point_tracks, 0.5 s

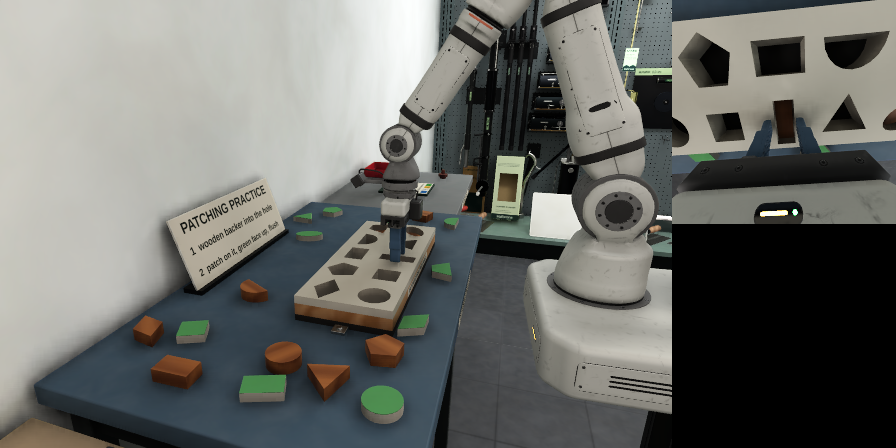R 127 57 955, 1 95 32, 34 -30 89, 34. Base. Camera 420, -1 -95 -32
0: (398.3, 194.4, 0.917)
1: (393.6, 255.8, 0.931)
2: (399.6, 246.4, 0.979)
base: (0.000, 0.000, 0.000)

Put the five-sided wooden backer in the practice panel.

0: (395.8, 191.3, 0.840)
1: (384.8, 262.1, 0.838)
2: (402.4, 244.6, 0.919)
